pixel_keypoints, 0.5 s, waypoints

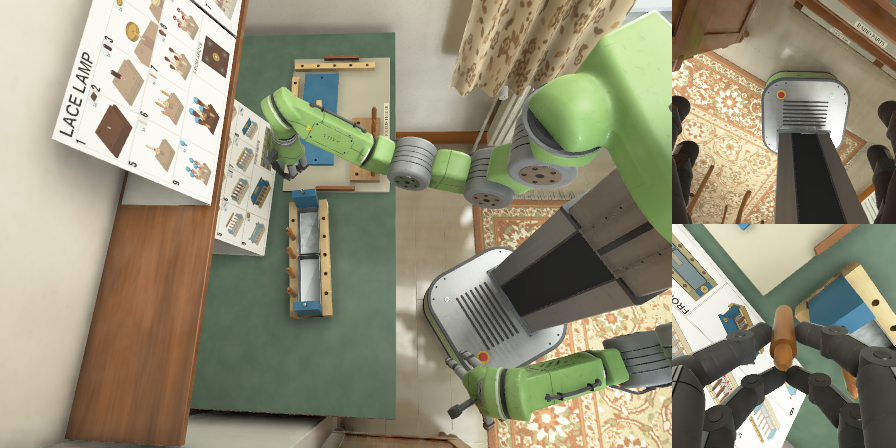R -130 -148 1146, -7 37 93, 78 60 -18, 13, tips 18 -15 147, 18 15 147, -18 8 147, -18 -6 147. L 306 364 947, 8 33 94, -46 -82 33, 126, tips 18 74 147, 18 -74 147, -18 -74 147, -18 74 147. Base. Camera 1213, -8 -33 -94

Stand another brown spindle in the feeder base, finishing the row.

R440451518443478515451479520t500501500i500499500m500498500r500502499 L650747500 B500500500
